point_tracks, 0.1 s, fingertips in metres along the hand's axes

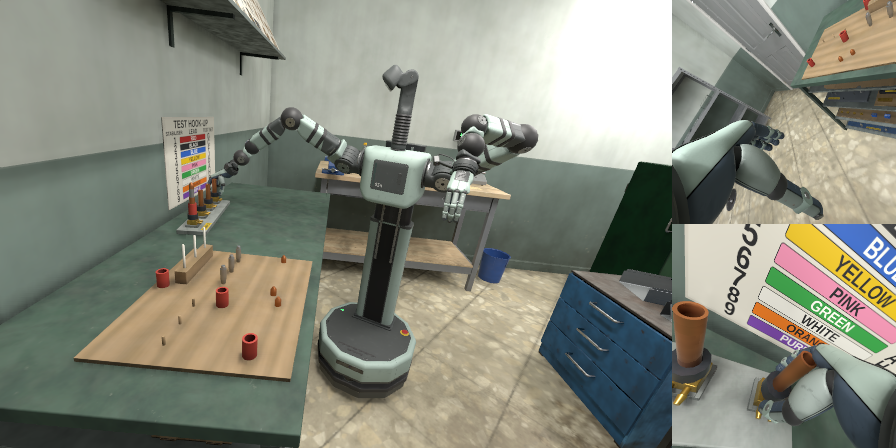R -550 -143 1367, -19 98 8, -95 -20 23, 40, tips 13 13 104, 21 66 106, 5 65 105, -9 35 49. L 305 -30 818, -11 93 34, 41 -27 87, 81, tips 13 10 103, 18 -89 104, 3 -89 105, -11 -90 102. Base. Camera 455, 11 -93 -34
0: (218.3, 165.4, 1.358)
1: (219.8, 192.7, 1.360)
2: (208.5, 190.4, 1.374)
3 thumb: (0.013, 0.013, 0.104)
4 index: (0.021, 0.066, 0.106)
5 middle: (0.005, 0.065, 0.105)
6 ring: (-0.009, 0.035, 0.049)
10: (458.3, 168.0, 0.777)
11: (448.6, 207.8, 0.862)
12: (445.5, 216.5, 0.774)
13 thumb: (0.013, 0.010, 0.103)
14 index: (0.018, -0.089, 0.104)
15 middle: (0.003, -0.089, 0.105)
16 ring: (-0.011, -0.090, 0.102)
base: (0.000, 0.000, 0.000)

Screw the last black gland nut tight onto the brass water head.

0: (214.8, 164.9, 1.359)
1: (220.7, 192.0, 1.374)
2: (206.9, 191.1, 1.362)
3 thumb: (0.012, 0.013, 0.104)
4 index: (0.020, 0.065, 0.106)
6 ring: (-0.009, 0.034, 0.053)
10: (458.0, 167.9, 0.777)
11: (448.4, 207.7, 0.862)
12: (445.3, 216.3, 0.774)
